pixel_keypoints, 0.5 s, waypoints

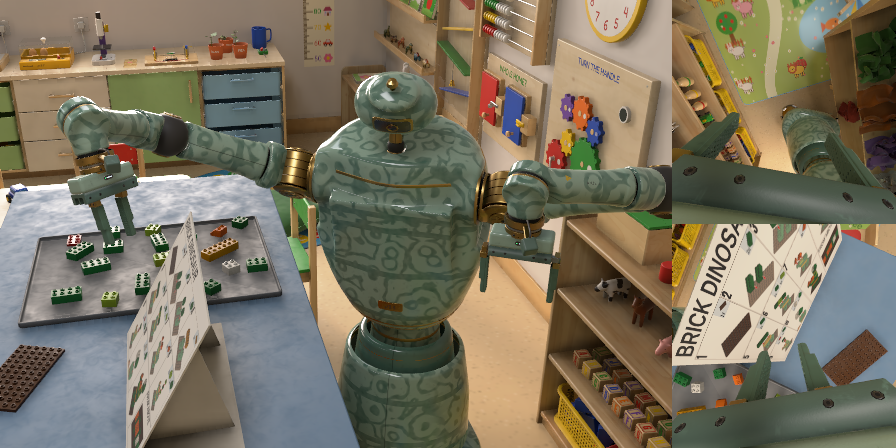R -397 17 1426, 24 94 24, -64 34 -70, 36. L 335 122 1444, 0 90 43, -95 -14 30, 110. Base. Camera 893, 0 -90 -43

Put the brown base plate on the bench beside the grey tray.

R232486538256578513225585531 L684510500 B500500500
